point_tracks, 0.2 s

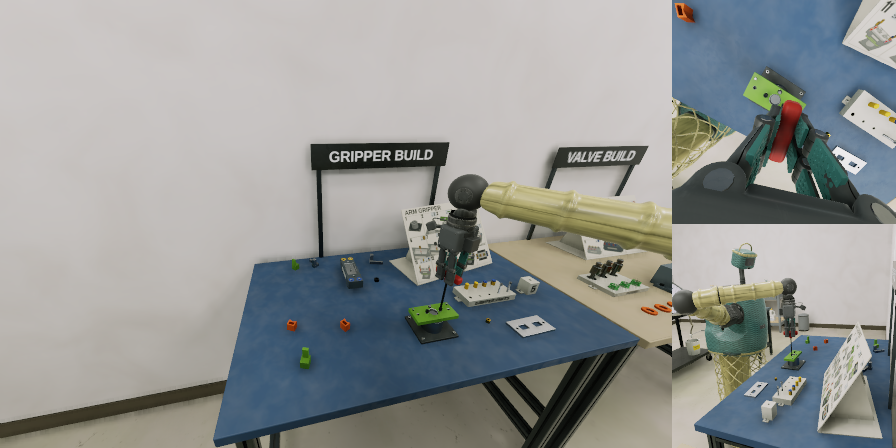R 312 139 620, 0 92 38, 89 -17 42, 19. Base. Camera 560, 0 -92 -39
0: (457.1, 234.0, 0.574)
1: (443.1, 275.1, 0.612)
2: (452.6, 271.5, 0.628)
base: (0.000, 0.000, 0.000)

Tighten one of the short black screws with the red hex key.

0: (456.9, 234.8, 0.574)
1: (445.3, 275.0, 0.615)
2: (450.2, 273.1, 0.624)
